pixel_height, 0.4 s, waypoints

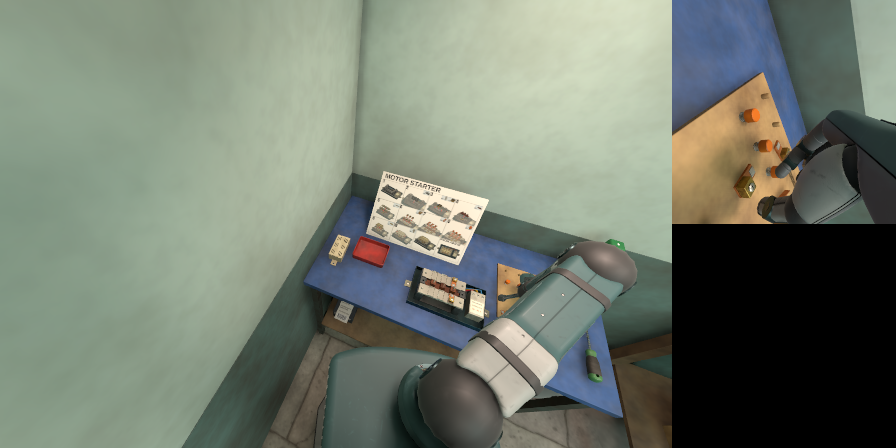R 721 899 383, 48 86 -17, 38 -3 92, 13, tips 15 27 125, 15 67 126, 6 44 74. Base. Camera 956, 0 78 63, 100 0 0

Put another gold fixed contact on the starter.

R523297029500501500501t500500500i500500500m500500500 B500500500
